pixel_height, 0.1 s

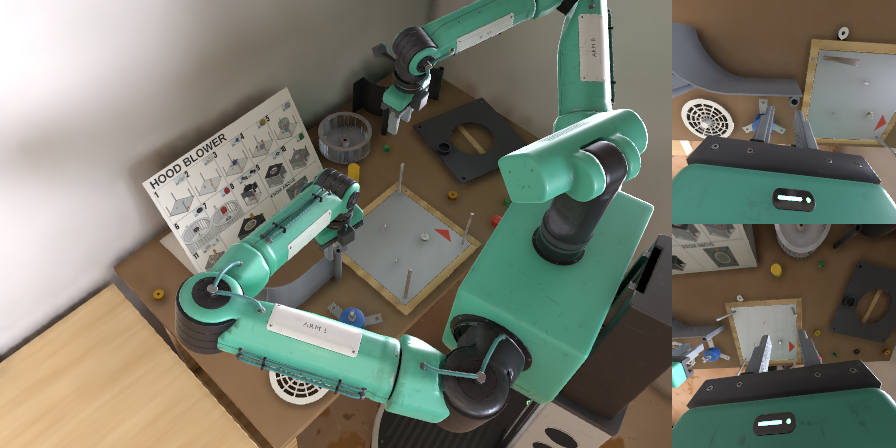R 141 984 979, -6 100 6, 62 -1 78, 40. L 0 1129 734, 1 100 0, 80 -1 61, 29. Base. Camera 1277, 0 81 58, 100 0 0

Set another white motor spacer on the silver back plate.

R384140251501502502500 L314259148500500500503 B500500500
